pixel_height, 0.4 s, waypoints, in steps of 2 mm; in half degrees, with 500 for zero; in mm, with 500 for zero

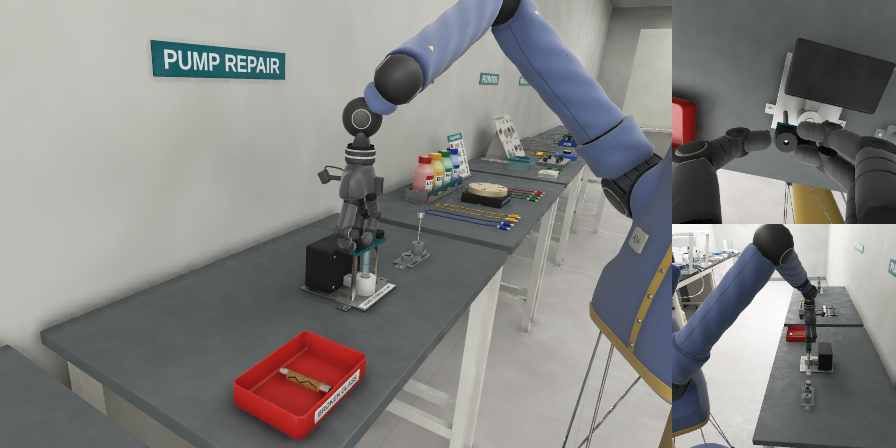R 54 338 884, 0 100 -1, 40 1 92, 27, tips 0 -26 158, 15 24 160, -15 24 160. Camera 1289, 1 31 95, 100 -4 0

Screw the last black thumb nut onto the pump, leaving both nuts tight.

R355246475500400501500t500500500i500501500m500500500
